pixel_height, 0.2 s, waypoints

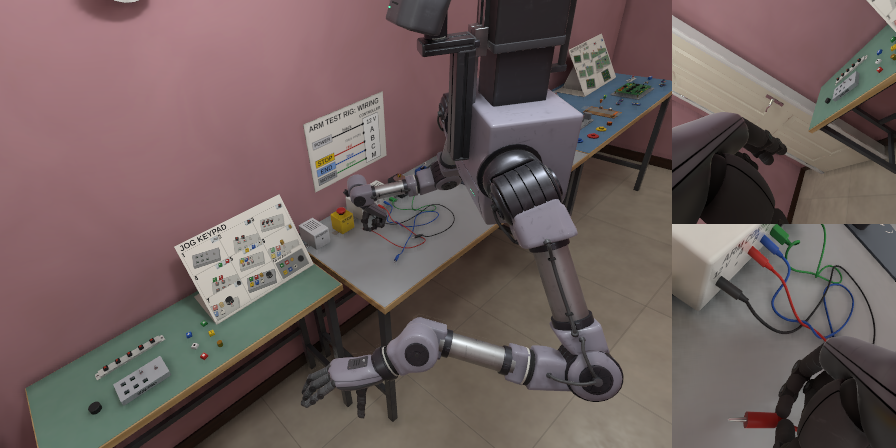R 17 1019 1364, -21 94 -28, 81 32 48, 0, tips 14 37 108, 21 51 110, 5 44 68, -11 41 61, -27 38 55. L -102 804 501, -42 86 -28, 90 36 -24, 96, tips 15 12 123, 26 -105 124, 5 -106 125, -16 -106 122, -40 -102 103. Base. Camera 1067, -7 58 81, 99 12 0

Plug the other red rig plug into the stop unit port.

R359229038500536500501t502505498i500496498m500500499r500500500l500501499 L334401263 B500500500
